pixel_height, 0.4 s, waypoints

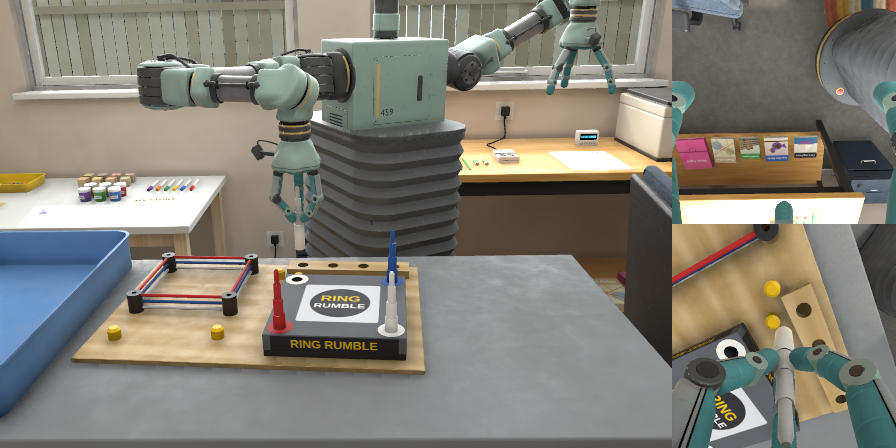R -81 380 1106, 0 100 -1, 87 0 49, 10, tips 0 -13 146, 12 7 146, -11 6 146. L 576 200 1487, -1 100 0, -89 -1 -47, 142, tips 0 82 147, 71 -41 147, -71 -41 147. Base. Camera 528, -1 34 94, 100 2 0

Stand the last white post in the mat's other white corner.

R294232140501500501490t500512494i484491490m515491491 L575086328500500500500 B500500500
